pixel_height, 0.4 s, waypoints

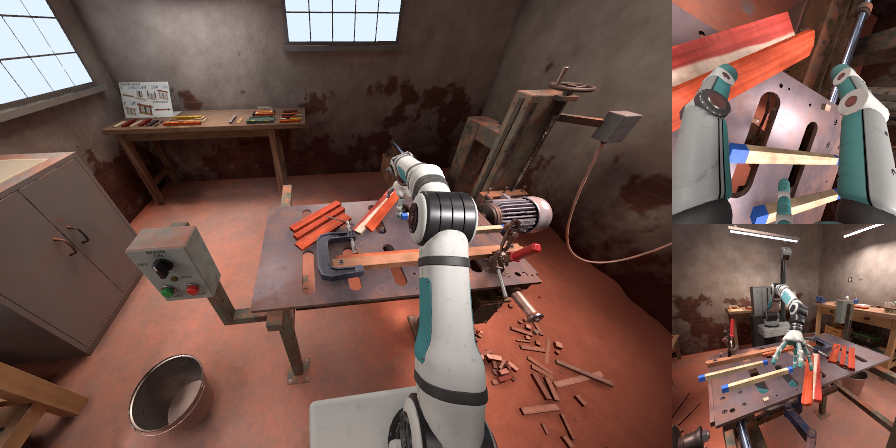R 316 555 840, 35 82 45, 90 -17 -40, 158, tips 0 -90 147, 85 -28 147, 53 73 147, -53 73 147, -86 -28 147. Base. Head -7 40. Camera 630, 0 64 77, 100 0 0

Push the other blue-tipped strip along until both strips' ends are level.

R413197069l500500500 B500500500
